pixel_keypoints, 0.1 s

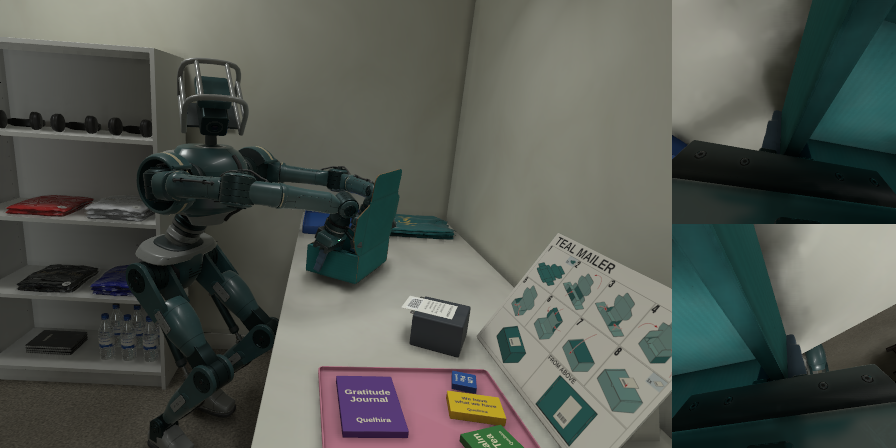R -48 124 1317, -36 85 38, -46 19 -87, 9. L 66 81 1524, -33 87 37, -46 19 -86, 9. Base. Camera 502, 7 -97 -25

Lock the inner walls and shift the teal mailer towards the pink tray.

R497510500484560497481563503 L530488500517534503519533497 B505482516
